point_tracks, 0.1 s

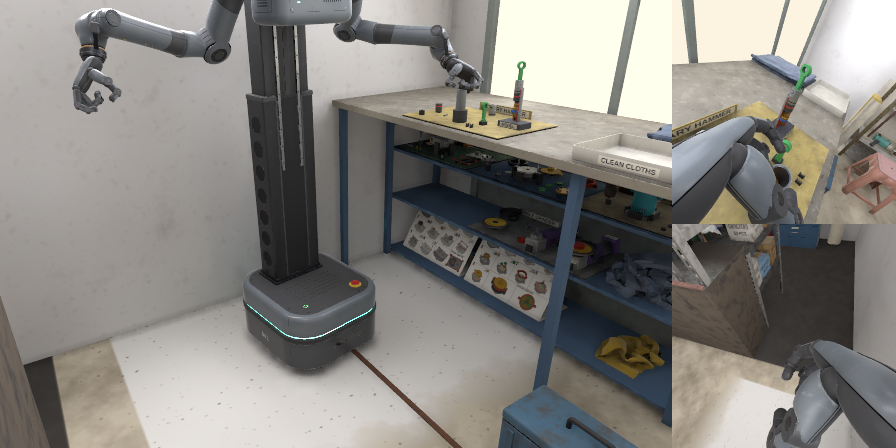R -606 -307 1325, 61 79 11, -75 61 -23, 22, tips 17 19 107, 26 73 109, 6 44 75, -13 40 66. L 434 -464 1725, -25 85 -46, -97 -23 9, 30, tips 17 -15 108, 27 -78 109, 6 -44 75, -13 -40 67. Base. Camera 1242, -2 -92 -40
0: (74.5, 68.9, 1.312)
1: (111.6, 101.8, 1.330)
2: (97.9, 110.8, 1.320)
3: (0.017, 0.019, 0.107)
4: (0.026, 0.073, 0.109)
5: (0.006, 0.044, 0.075)
6: (-0.013, 0.040, 0.066)
10: (466.1, 62.9, 1.780)
11: (454.5, 86.2, 1.727)
12: (468.8, 89.1, 1.722)
13: (0.017, -0.015, 0.108)
14: (0.027, -0.078, 0.109)
15: (0.006, -0.044, 0.075)
16: (-0.013, -0.040, 0.067)
base: (0.000, 0.000, 0.000)

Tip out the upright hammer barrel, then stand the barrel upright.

0: (74.4, 68.9, 1.312)
1: (111.7, 101.8, 1.330)
2: (97.7, 110.9, 1.320)
3: (0.017, 0.018, 0.107)
10: (465.7, 64.9, 1.782)
11: (454.2, 88.2, 1.729)
12: (468.6, 91.2, 1.725)
13: (0.018, -0.015, 0.108)
14: (0.027, -0.078, 0.110)
